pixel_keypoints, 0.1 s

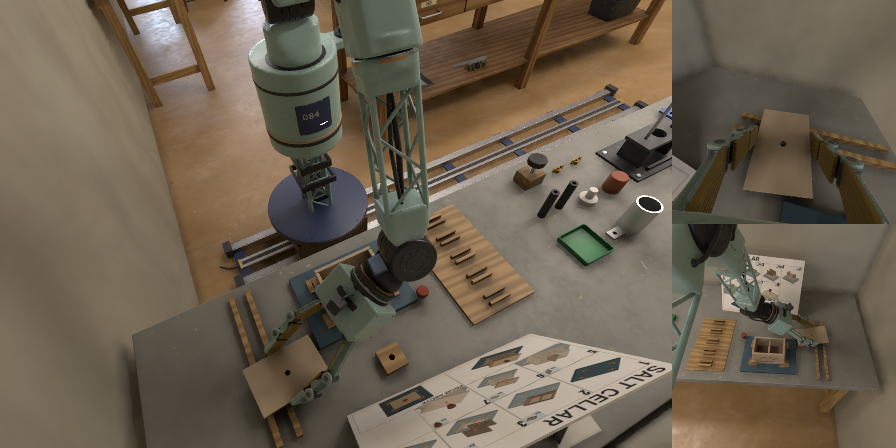R -94 290 713, -64 72 25, -54 -66 53, 101. Camera 1575, -7 -61 -79

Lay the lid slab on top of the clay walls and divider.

R490656496465751500440679492
